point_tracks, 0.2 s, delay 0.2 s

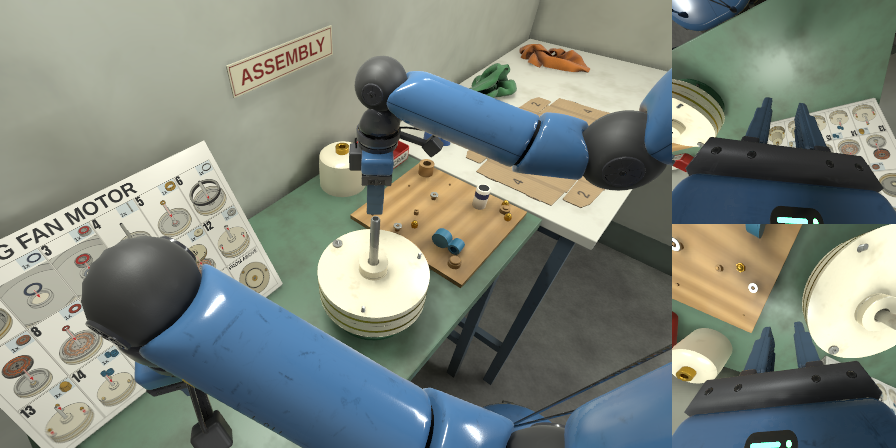R 72 -43 718, 3 71 70, -8 70 -71, 30. L -135 180 452, -1 60 80, -96 22 -17, 34. Base. Camera 618, -3 -71 -71
0: (376.7, 144.2, 0.634)
1: (374.0, 191.1, 0.735)
2: (373.8, 209.0, 0.700)
10: (187.9, 341.6, 0.356)
11: (194.8, 385.3, 0.447)
12: (241.8, 372.1, 0.456)
base: (0.000, 0.000, 0.000)

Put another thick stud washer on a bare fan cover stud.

0: (412.0, 134.6, 0.698)
1: (405.2, 178.8, 0.801)
2: (406.4, 194.6, 0.766)
10: (187.4, 342.0, 0.355)
11: (194.4, 385.6, 0.447)
12: (241.5, 372.4, 0.456)
